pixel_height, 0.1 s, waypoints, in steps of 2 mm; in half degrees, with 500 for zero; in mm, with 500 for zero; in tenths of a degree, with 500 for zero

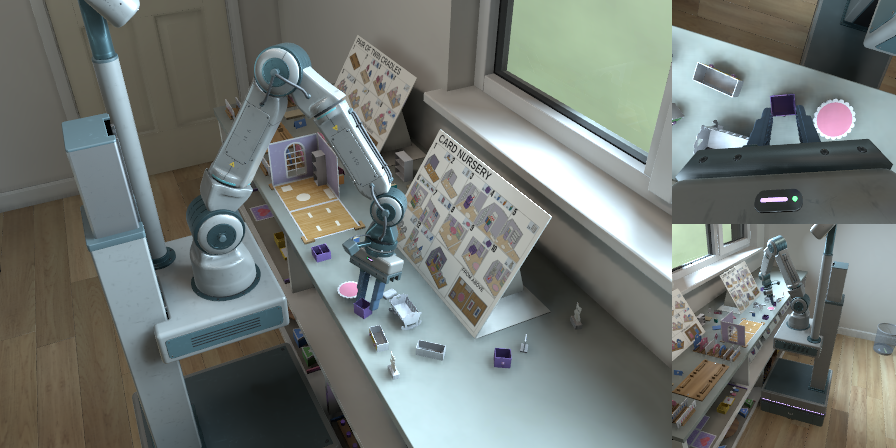R 20 961 1082, -23 95 -21, -68 0 73, 31. Base. Camera 1710, -3 57 82, 100 5 0

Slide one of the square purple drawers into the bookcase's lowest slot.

R366289384501500500496 B500500500
